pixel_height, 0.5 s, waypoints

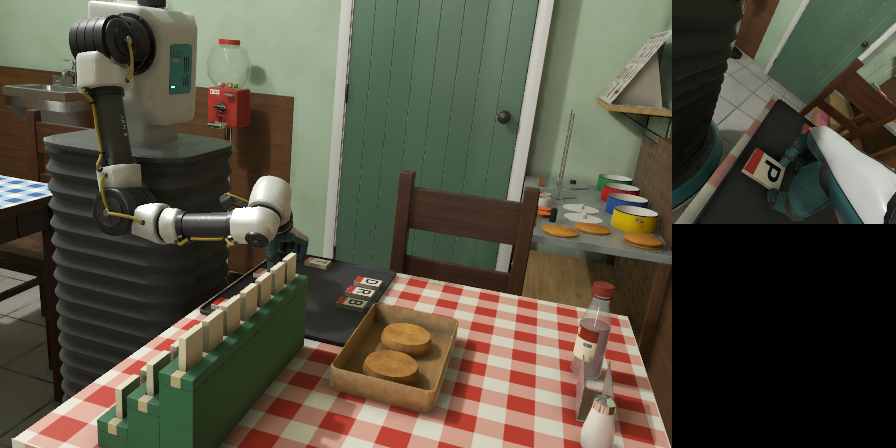R -90 479 1191, -3 100 3, 32 -2 95, 19, tips 16 21 124, 15 68 125, 7 44 72, -10 41 64, -21 39 58. Base. Camera 498, 2 29 96, 100 -7 0

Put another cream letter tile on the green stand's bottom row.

R276262046498499490484t501519496i502483495m500500494r500500494l500500496 B500500500
